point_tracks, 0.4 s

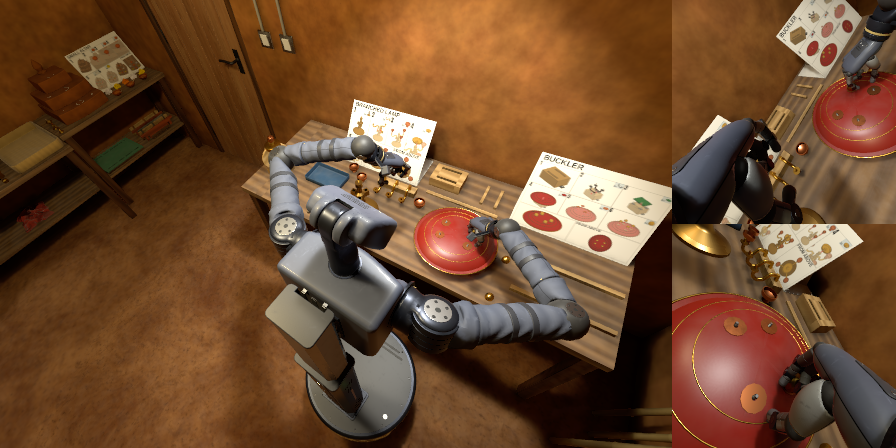R 521 55 1217, 12 59 80, -18 -78 60, 19, tips 15 20 124, 17 65 124, 6 43 74, -10 40 66, -22 39 60. L 206 -153 1147, 12 59 80, -89 42 -17, 29, tips 16 -17 107, 17 -77 108, 6 -44 74, -10 -40 66, -21 -39 60. Base. Camera 1165, -12 -59 -80
0: (480.3, 218.5, 1.121)
1: (474.8, 241.7, 1.205)
2: (470.3, 233.3, 1.228)
3: (0.015, 0.020, 0.124)
4: (0.017, 0.065, 0.124)
5: (0.006, 0.043, 0.074)
6: (-0.010, 0.040, 0.066)
7: (-0.022, 0.039, 0.060)
10: (393.5, 154.7, 1.051)
11: (386.8, 182.9, 1.143)
12: (398.6, 177.4, 1.152)
13: (0.016, -0.017, 0.107)
14: (0.017, -0.077, 0.108)
15: (0.006, -0.044, 0.074)
16: (-0.010, -0.040, 0.066)
17: (-0.021, -0.039, 0.060)
base: (0.000, 0.000, 0.000)

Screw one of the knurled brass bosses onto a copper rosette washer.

0: (482.9, 214.2, 1.130)
1: (477.8, 238.3, 1.212)
2: (472.3, 228.4, 1.240)
4: (0.014, 0.081, 0.125)
6: (-0.010, 0.040, 0.065)
10: (393.6, 154.5, 1.052)
11: (386.9, 182.7, 1.144)
12: (398.7, 177.2, 1.153)
13: (0.016, -0.016, 0.107)
